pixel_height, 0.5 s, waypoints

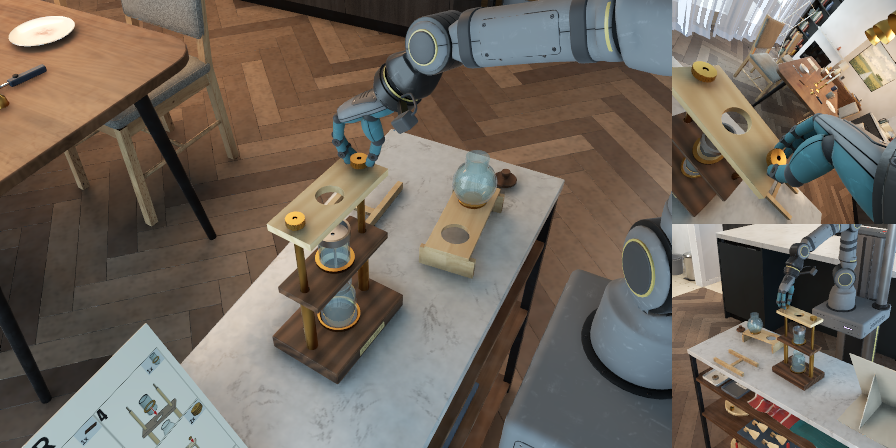R 3 538 701, 1 100 -1, -88 1 48, 17, tips 11 24 104, 18 54 106, 3 54 105. Base. Camera 843, -4 69 73, 100 5 0

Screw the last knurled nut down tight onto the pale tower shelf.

R358157305502633501485t504509498i500490497m500498499 B500500500
